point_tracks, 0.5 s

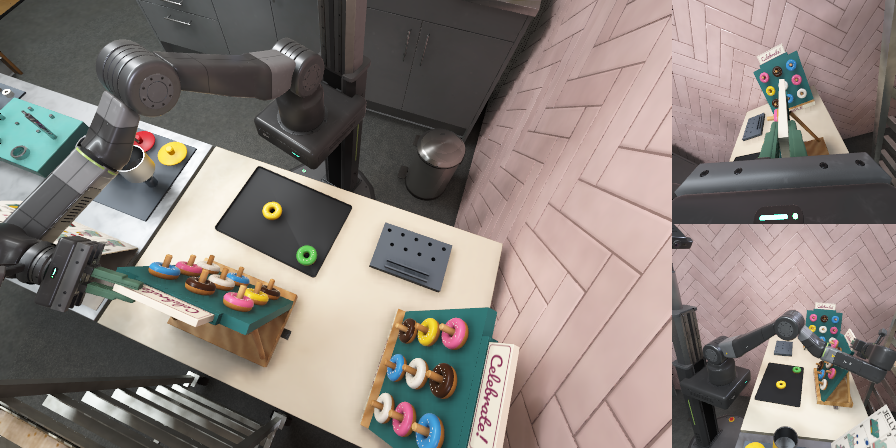R -344 113 548, 92 35 17, -34 94 -5, 11. Base. Camera 888, -1 -41 -91
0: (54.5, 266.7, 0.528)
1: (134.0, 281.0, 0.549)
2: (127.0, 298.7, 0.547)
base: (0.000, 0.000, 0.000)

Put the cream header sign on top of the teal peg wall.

0: (55.3, 266.8, 0.529)
1: (137.9, 272.9, 0.550)
2: (124.6, 306.8, 0.547)
